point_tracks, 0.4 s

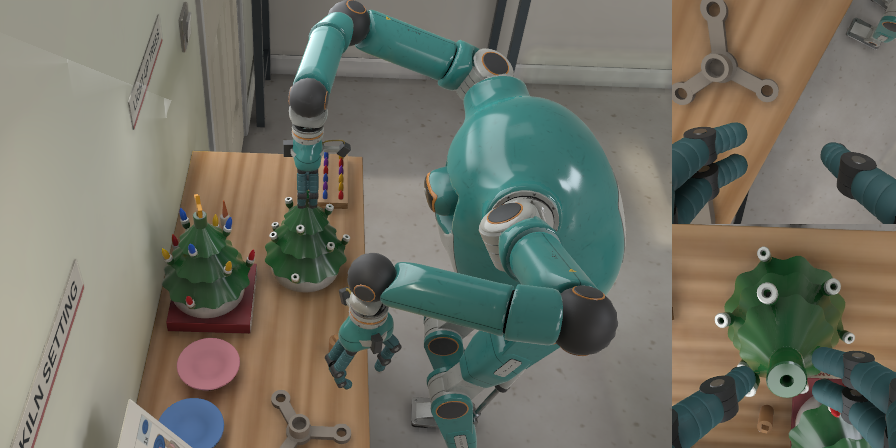R -60 -63 1575, -4 71 70, 7 70 -71, 37, tips 0 -28 146, 12 26 146, -12 26 146. L 44 245 1297, -4 71 70, 92 -26 31, 48, tips 0 33 146, 12 -32 147, -12 -32 147. Base. Camera 1282, 4 -71 -70
0: (306.4, 146.1, 1.491)
1: (304.6, 183.0, 1.595)
2: (305.9, 201.7, 1.555)
3: (0.000, -0.028, 0.146)
4: (0.012, 0.026, 0.146)
5: (-0.012, 0.026, 0.146)
10: (366.0, 324.9, 1.213)
11: (379.4, 363.0, 1.308)
12: (342.9, 375.7, 1.287)
13: (0.000, 0.033, 0.146)
14: (0.012, -0.032, 0.147)
15: (-0.012, -0.032, 0.147)
base: (0.000, 0.000, 0.000)

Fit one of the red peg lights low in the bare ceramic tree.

0: (307.8, 126.2, 1.475)
1: (305.2, 166.3, 1.576)
2: (307.9, 181.6, 1.543)
3: (0.000, -0.019, 0.146)
4: (0.012, 0.018, 0.146)
5: (-0.012, 0.019, 0.146)
10: (366.0, 324.7, 1.214)
11: (379.4, 362.9, 1.308)
12: (342.9, 375.6, 1.287)
